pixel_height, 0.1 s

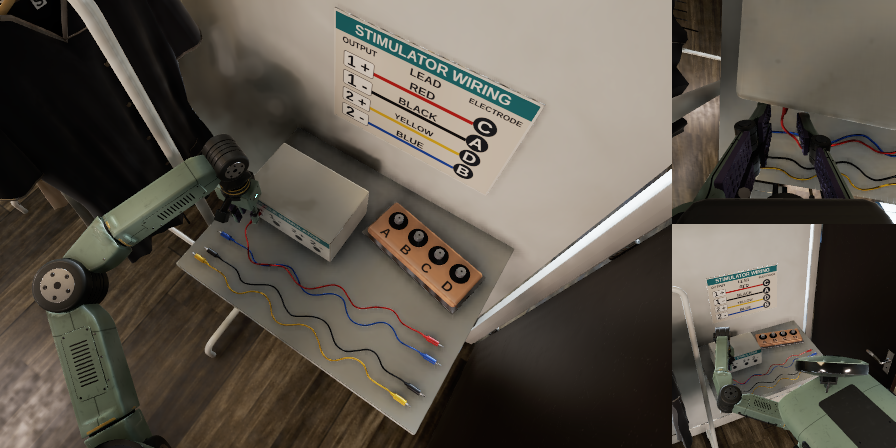R -211 936 476, -1 100 1, 93 2 -38, 28. Base. Camera 1020, 0 90 43, 100 0 0

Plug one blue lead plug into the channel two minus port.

R244213094501481500500 B500500500
